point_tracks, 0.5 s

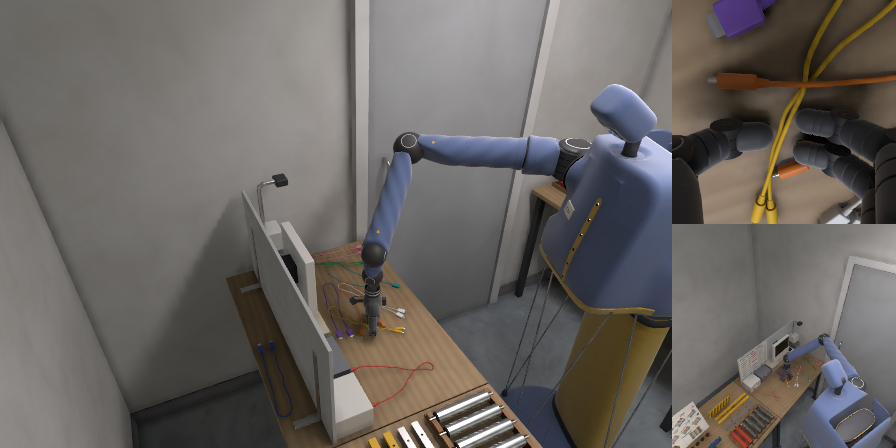R 143 400 1879, 5 83 56, 7 -56 82, 17, tips 0 -21 158, 15 19 160, -15 19 160. Base. Camera 1389, -3 -83 -56
0: (371.8, 303.6, 1.811)
1: (371.9, 329.9, 1.863)
2: (372.0, 322.8, 1.894)
3: (0.000, -0.021, 0.158)
4: (0.015, 0.019, 0.160)
5: (-0.015, 0.019, 0.160)
base: (0.000, 0.000, 0.000)

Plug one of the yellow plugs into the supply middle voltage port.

0: (371.6, 303.7, 1.813)
1: (371.9, 329.1, 1.869)
2: (371.9, 324.0, 1.891)
3: (0.000, -0.016, 0.158)
4: (0.015, 0.013, 0.160)
5: (-0.015, 0.014, 0.160)
